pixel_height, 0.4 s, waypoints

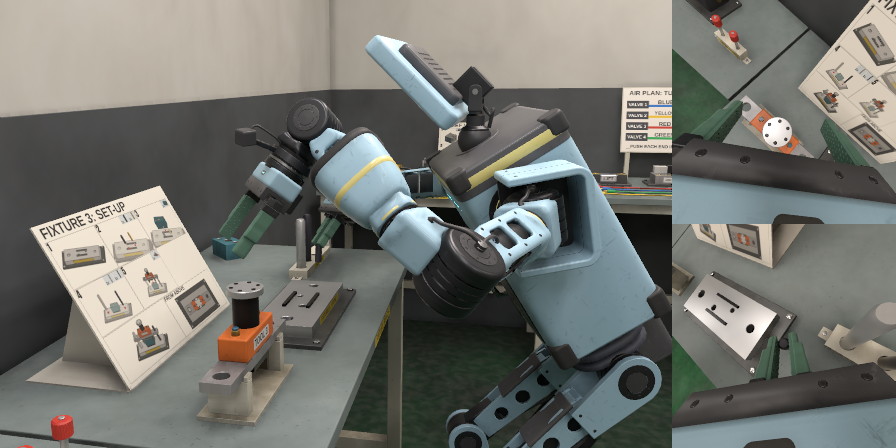R -42 382 1529, -53 72 -44, -54 12 84, 15. L -155 236 965, -59 78 -19, -32 -1 95, 110. Base. Camera 490, 0 22 98, 100 1 0

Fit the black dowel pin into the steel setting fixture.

R308232161511515497493 L234238254 B500500500
